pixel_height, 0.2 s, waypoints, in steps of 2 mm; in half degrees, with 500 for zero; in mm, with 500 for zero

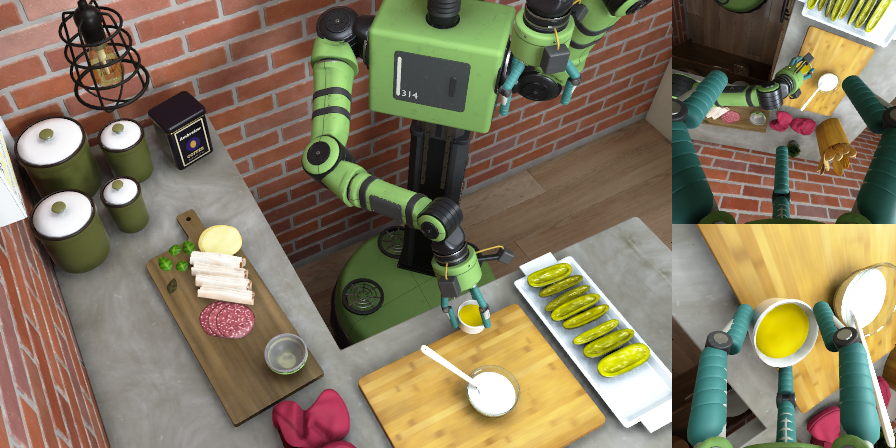R 222 1226 704, 31 88 -36, 57 -48 -67, 61. L 276 798 856, 0 100 0, 95 0 -31, 102. Camera 2239, -3 80 61, 100 3 0

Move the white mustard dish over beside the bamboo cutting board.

R495318494499489499491 L526095721
